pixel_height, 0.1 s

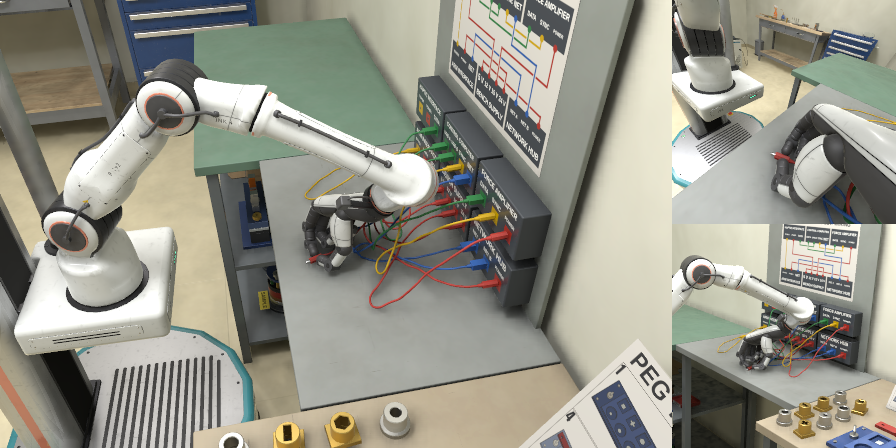R -60 778 863, -34 92 -20, -51 0 86, 0, tips 25 51 154, 26 81 156, 9 62 105, -14 57 94, -30 55 84. Base. Camera 775, -2 62 78, 100 3 0

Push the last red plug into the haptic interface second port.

R316261000500500500501t501513495i503487494m500500495r500500496l501500496
